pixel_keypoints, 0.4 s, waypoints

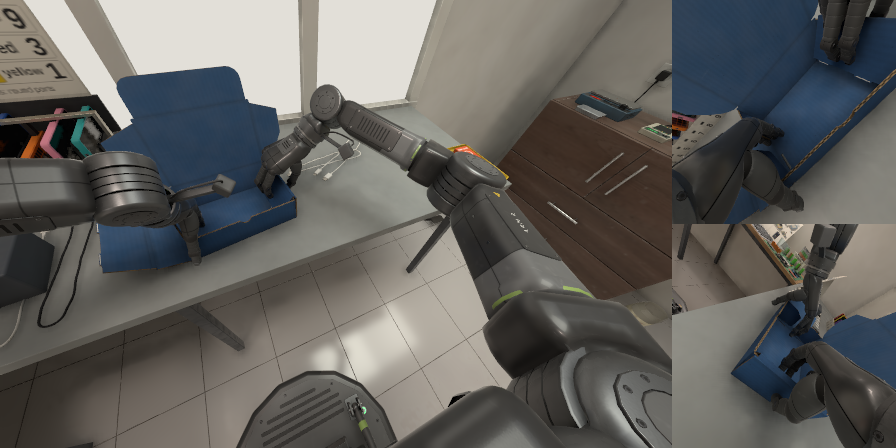R -141 -88 560, -28 56 78, -79 32 -52, 31, tips 16 27 123, 23 74 125, 7 72 125, -10 41 63, -21 40 57. L -289 34 471, -7 74 67, 42 63 -65, 96, tips 10 5 124, 21 -103 125, 3 -108 125, -11 -101 122, -28 -103 103. Base. Head -24 40. Camera 446, 9 -61 -79

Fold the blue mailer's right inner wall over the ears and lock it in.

R449399529452450522436457532t500501499i500496499m500498499r500500500l500500500 L340454508363553507363501501t499499500i500498499m498504501r502501500l500499500 B500500500
